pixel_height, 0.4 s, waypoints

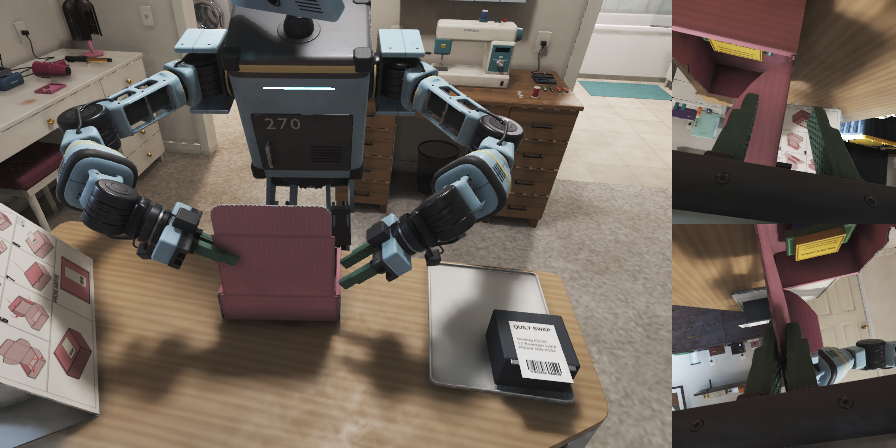R -183 501 583, 86 52 3, -4 0 100, 7. L 24 534 579, -76 65 4, -5 0 -100, 44. Base. Camera 669, 0 59 80, 100 -1 0

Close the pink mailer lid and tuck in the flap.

R230254168500500500493 L366246209500497491480 B500500500
